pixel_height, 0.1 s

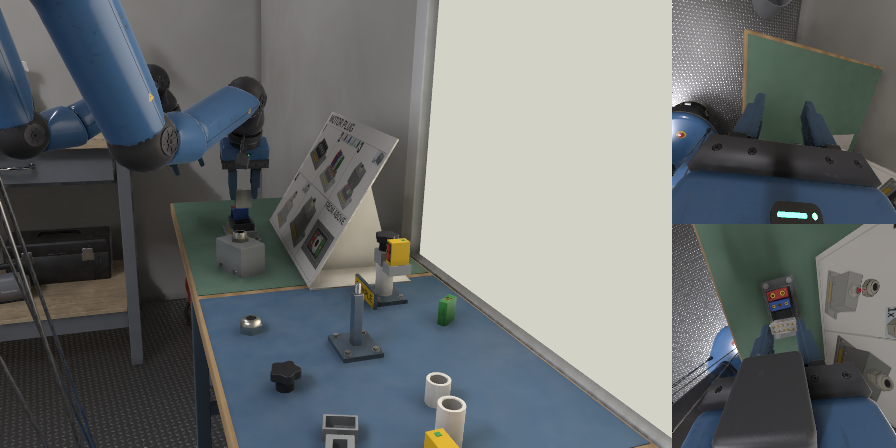R -190 302 1218, -9 93 36, 96 -1 27, 35. L -354 286 1411, 23 90 37, 91 -34 26, 52. Base. Camera 410, 1 29 96, 100 -3 0

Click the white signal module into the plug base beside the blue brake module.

R241191104500495501465 L187163124 B500500500
